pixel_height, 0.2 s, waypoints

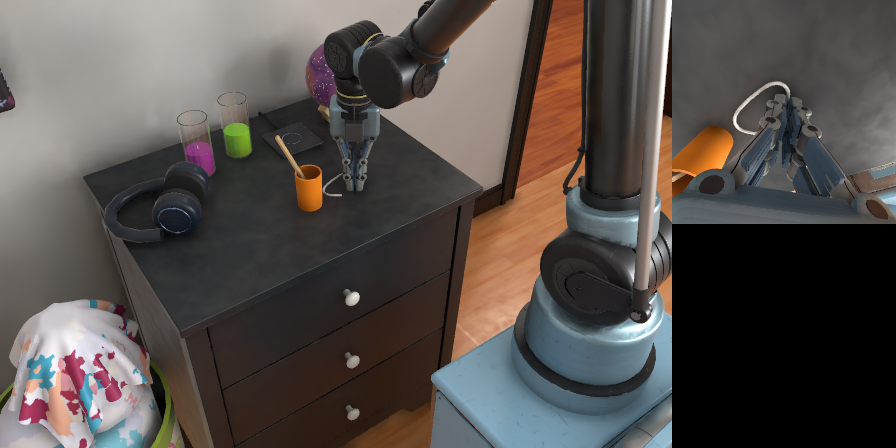R 20 719 979, 0 100 0, 100 0 -6, 4. Camera 740, -1 65 76, 100 2 0

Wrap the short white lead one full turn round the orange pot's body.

R356176021500537500496
